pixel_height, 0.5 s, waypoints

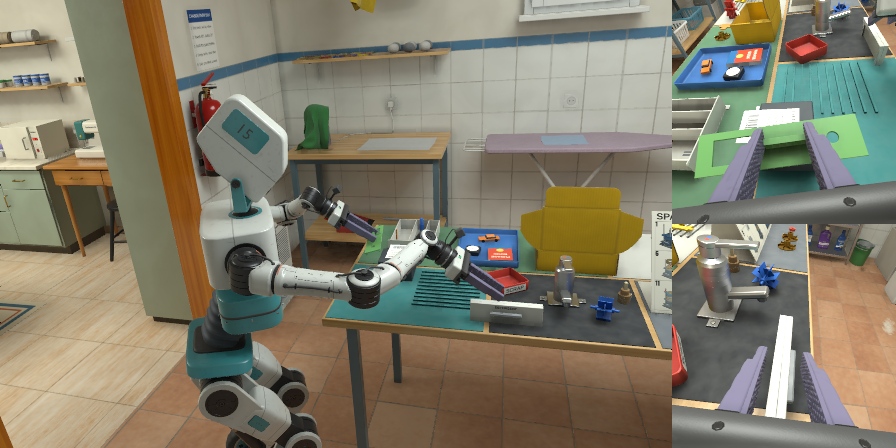R 407 805 1352, 78 57 -24, -30 0 -95, 42. L 66 750 1712, 81 58 -11, -14 0 -99, 49. Base. Camera 907, -3 38 93, 100 9 0

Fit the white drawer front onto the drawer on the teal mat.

R505301069500500500500 L372234158500500500490
